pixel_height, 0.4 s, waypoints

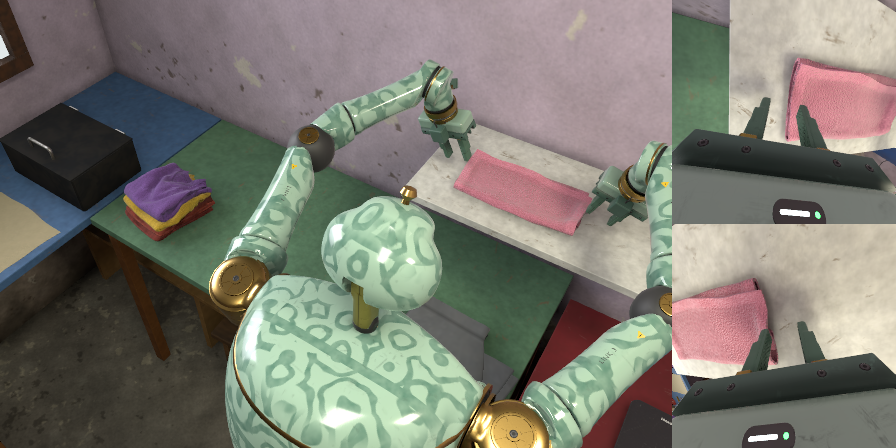R 547 892 888, -9 93 36, 84 27 -48, 38. L 274 888 1078, 38 92 4, 75 -29 -60, 38. Base. Camera 1296, 0 72 69, 100 0 0

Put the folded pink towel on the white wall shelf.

R609207440503500497509 L451143444504499499509 B500500500
